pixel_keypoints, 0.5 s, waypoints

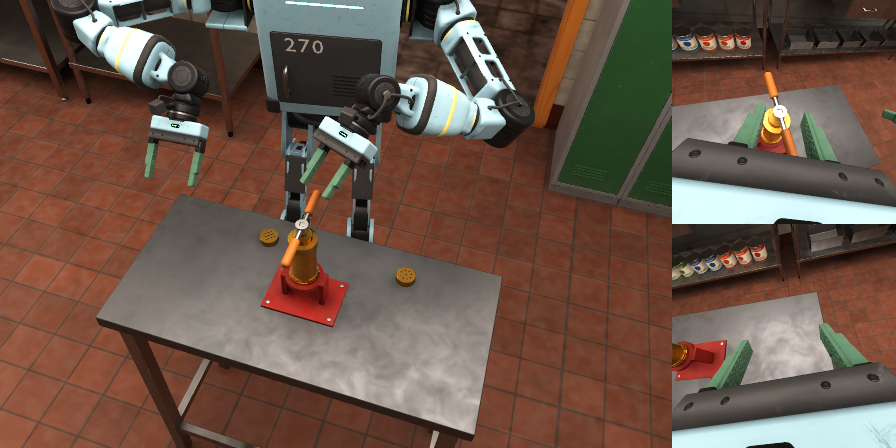R -352 -101 1283, -19 98 3, -97 -19 14, 88. L -35 -73 1145, -54 84 5, -74 -51 43, 46. Base. Camera 1140, 1 -65 -76

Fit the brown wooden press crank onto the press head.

R345346500 L539322514492389514517413515 B500500500
